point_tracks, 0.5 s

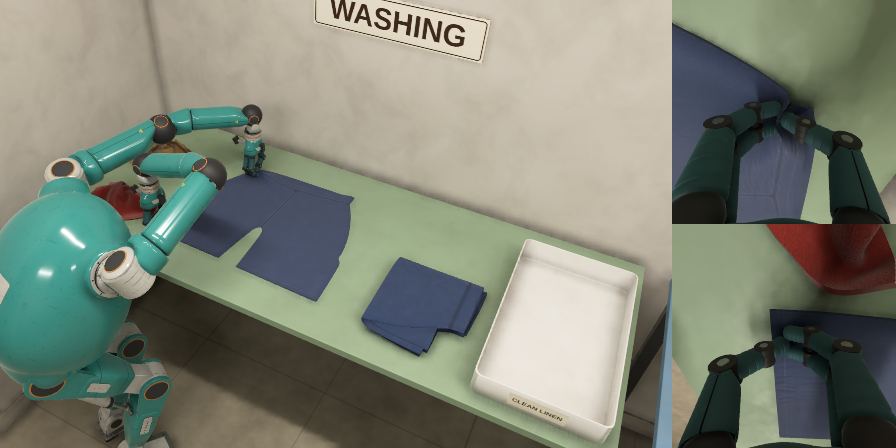R -573 2 1915, -3 76 65, 45 -57 69, 0, tips 0 -3 137, 12 7 141, -12 8 141. L -290 -188 2149, -3 76 65, 46 -57 68, 0, tips 0 5 137, 12 -11 142, -12 -10 142. Base. Camera 1297, 3 -75 -66
0: (150.8, 194.2, 1.836)
1: (155.1, 225.4, 1.908)
2: (159.1, 221.8, 1.922)
3: (0.000, -0.003, 0.137)
4: (0.012, 0.007, 0.141)
5: (-0.012, 0.008, 0.141)
10: (252.8, 143.0, 2.070)
11: (256.4, 169.6, 2.156)
12: (253.3, 172.4, 2.142)
13: (0.000, 0.005, 0.137)
14: (0.012, -0.011, 0.142)
15: (-0.012, -0.010, 0.142)
base: (0.000, 0.000, 0.000)

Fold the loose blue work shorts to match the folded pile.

0: (150.8, 194.1, 1.836)
1: (150.9, 229.0, 1.894)
2: (163.3, 218.1, 1.936)
3: (0.000, -0.028, 0.145)
4: (0.012, 0.030, 0.147)
5: (-0.012, 0.030, 0.147)
10: (252.9, 143.1, 2.071)
11: (257.3, 168.9, 2.160)
12: (252.5, 173.3, 2.138)
13: (0.000, 0.015, 0.144)
14: (0.012, -0.013, 0.145)
15: (-0.012, -0.014, 0.145)
